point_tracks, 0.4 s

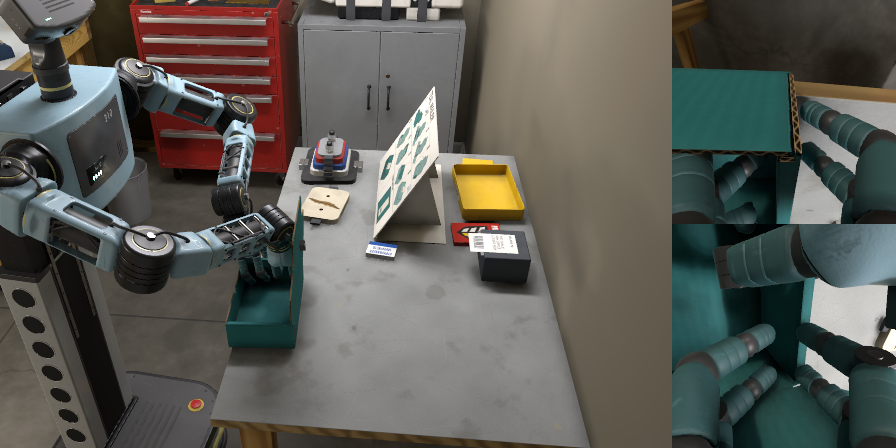R -115 94 1524, 6 42 91, -1 -91 42, 14, tips 18 -14 131, 19 17 132, -19 16 132, -19 -14 131. L -186 121 1569, 24 79 56, 1 -58 82, 23, tips 18 19 130, 19 -20 131, -19 -19 130, -19 19 130. Base. Camera 1826, -1 -82 -58
0: (279.7, 242.7, 1.416)
1: (286.6, 269.2, 1.517)
2: (286.9, 255.7, 1.532)
3: (0.018, -0.014, 0.131)
4: (0.019, 0.017, 0.132)
5: (-0.019, 0.016, 0.132)
6: (-0.019, -0.014, 0.131)
10: (243.0, 233.8, 1.502)
11: (259.8, 266.9, 1.586)
12: (257.9, 278.1, 1.551)
13: (0.018, 0.019, 0.130)
14: (0.019, -0.020, 0.131)
15: (-0.019, -0.019, 0.130)
16: (-0.019, 0.019, 0.130)
base: (0.000, 0.000, 0.000)

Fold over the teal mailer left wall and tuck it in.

0: (280.3, 248.0, 1.427)
1: (286.6, 273.0, 1.529)
2: (286.8, 265.3, 1.538)
4: (0.019, -0.004, 0.126)
5: (-0.019, 0.000, 0.127)
10: (244.0, 233.9, 1.503)
11: (260.6, 267.0, 1.587)
12: (258.8, 278.0, 1.553)
14: (0.019, -0.019, 0.130)
16: (-0.019, 0.019, 0.131)
